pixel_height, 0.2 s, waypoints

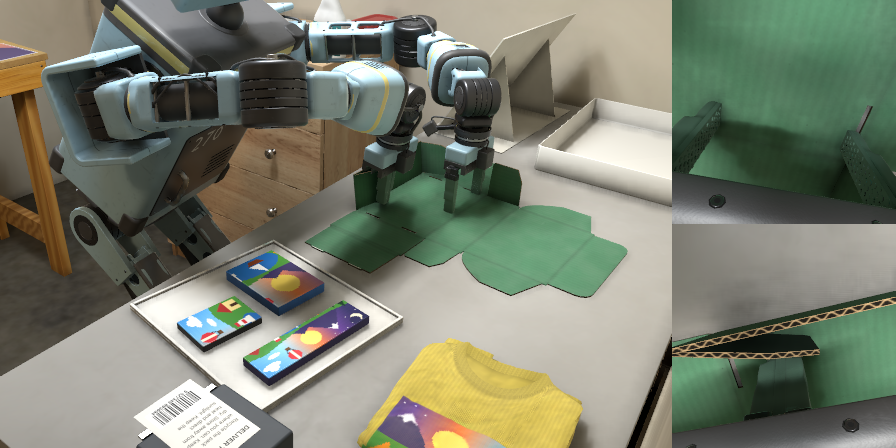R 110 567 1117, -7 99 11, 64 -4 77, 0. L 274 576 1139, 0 100 0, 63 0 77, 100. Base. Camera 591, 1 49 87, 100 -3 0

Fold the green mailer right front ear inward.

R383196021500500500501 L461203000501500501500
